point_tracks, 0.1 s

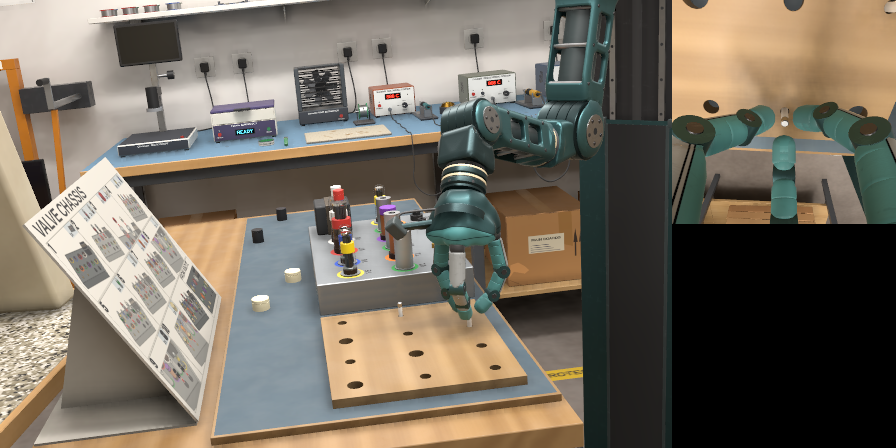R 179 108 1049, 10 96 26, 37 -28 88, 17, tips 0 -17 152, 15 8 152, -14 8 152. Base. Camera 452, -10 -96 -26
0: (462.2, 217.8, 1.017)
1: (464.1, 308.3, 1.032)
2: (470.2, 298.2, 1.065)
3: (0.000, -0.017, 0.152)
4: (0.015, 0.008, 0.152)
5: (-0.014, 0.008, 0.152)
base: (0.000, 0.000, 0.000)

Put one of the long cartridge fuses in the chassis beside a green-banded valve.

0: (463.0, 224.0, 1.020)
1: (465.4, 313.1, 1.038)
2: (470.3, 304.8, 1.065)
3: (0.000, -0.014, 0.152)
4: (0.011, 0.007, 0.152)
5: (-0.012, 0.007, 0.152)
